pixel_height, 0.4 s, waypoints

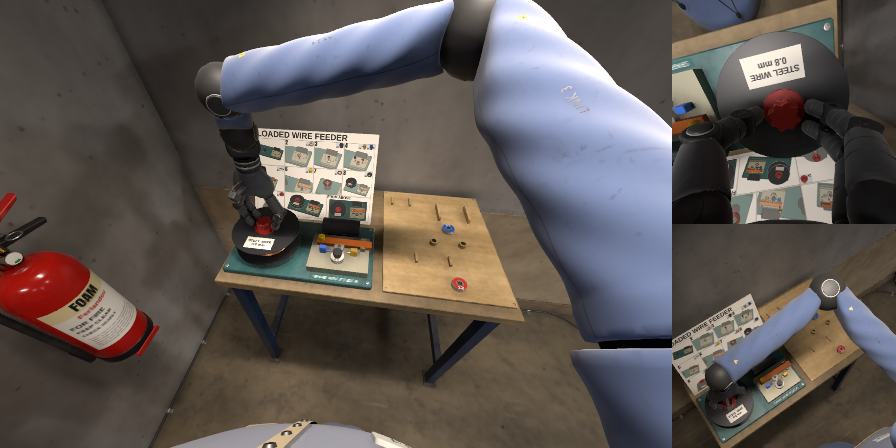R -211 501 516, -1 100 0, -91 -1 41, 52, tips 0 -38 177, 15 36 179, -15 36 178. Camera 614, 0 71 71, 100 0 0

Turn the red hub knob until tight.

R263219112500408500501t500500500i500500500m500500500
